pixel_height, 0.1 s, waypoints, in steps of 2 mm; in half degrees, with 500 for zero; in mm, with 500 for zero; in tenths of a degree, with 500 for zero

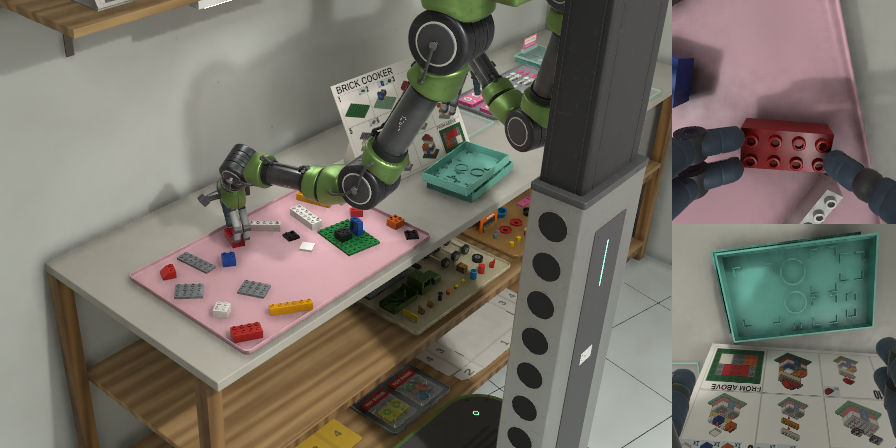R 352 1037 2296, 0 100 0, -61 0 -79, 126, tips 0 -75 146, 12 74 147, -12 74 147. L -231 1227 1922, 0 100 1, -40 -1 91, 51, tips 0 35 132, 12 -34 133, -12 -34 133. Base. Camera 2034, 1 53 85, 100 -1 0

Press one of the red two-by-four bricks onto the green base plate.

R463098498500501501500i500500500m500500500 L234233402500500500491t500495498i500504498m500505498 B499501500
